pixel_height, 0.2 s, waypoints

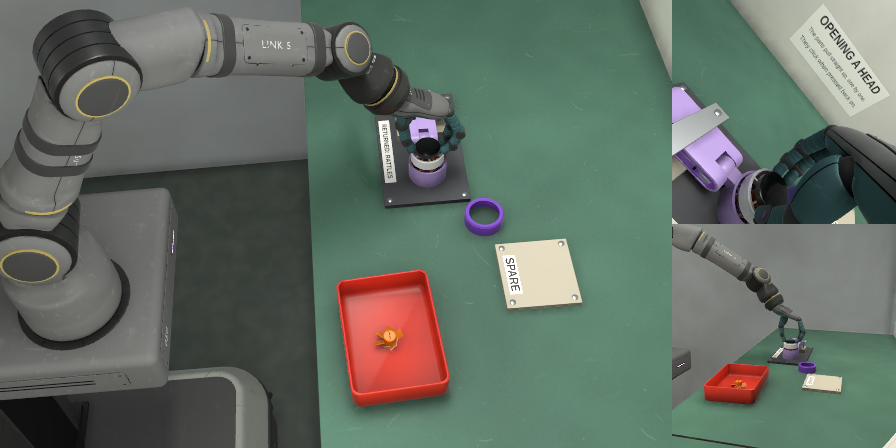R 65 908 802, 3 100 -4, 100 -3 6, 30, tips 13 17 104, 17 59 105, 3 60 105. Camera 979, -5 80 59, 100 7 0

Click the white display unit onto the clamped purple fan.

R427146064500500500485t501504499i501495499
